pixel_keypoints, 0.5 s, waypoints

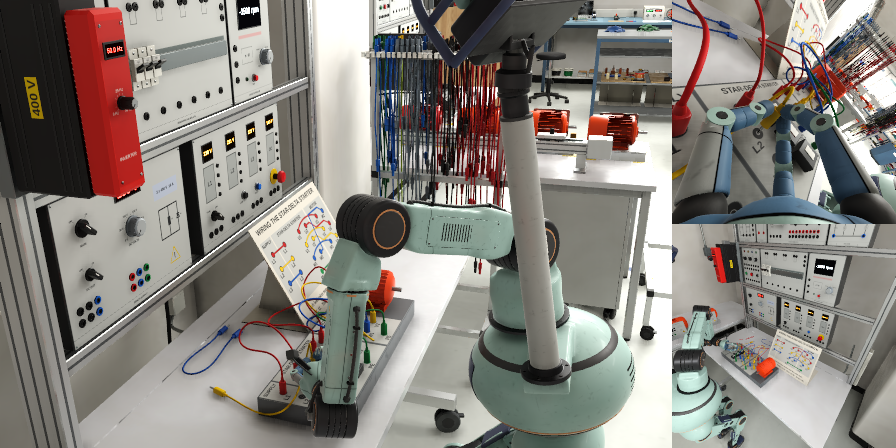R -40 288 1451, -15 -21 97, 96 -27 9, 6, tips 0 -22 146, 5 1 147, -6 2 147. Base. Camera 881, -3 -93 -36

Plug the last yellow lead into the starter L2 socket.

R488738501474705501488698501t500511495i481492487m518490487 B500500500
